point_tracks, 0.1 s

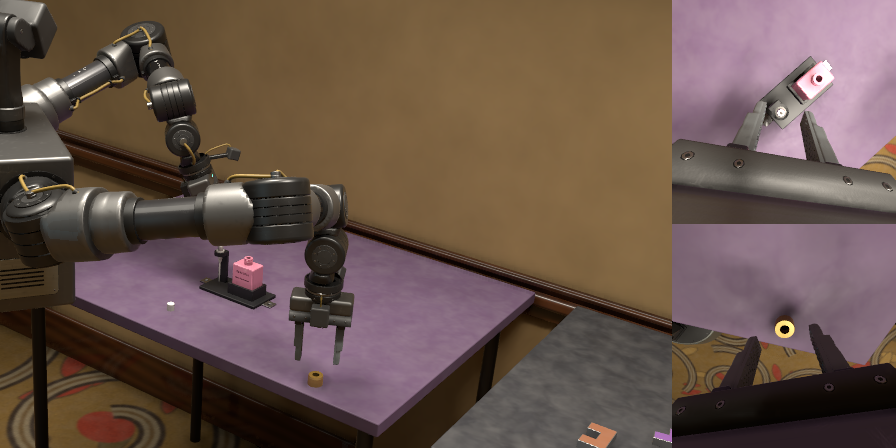R -33 237 1738, -8 93 36, 99 11 -4, 58. L -247 0 2052, 33 87 37, 7 37 -93, 42. Base. Camera 908, 9 -93 -36
0: (321.8, 293.8, 1.695)
1: (295.2, 351.1, 1.740)
2: (338.1, 356.0, 1.737)
10: (197.9, 173.4, 2.008)
11: (218.8, 228.5, 2.023)
12: (220.2, 217.8, 2.081)
base: (0.000, 0.000, 0.000)

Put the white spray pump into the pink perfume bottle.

0: (321.8, 293.9, 1.695)
1: (295.2, 351.1, 1.740)
2: (338.0, 356.0, 1.736)
10: (198.0, 177.2, 2.010)
11: (219.0, 231.1, 2.031)
12: (220.1, 222.4, 2.078)
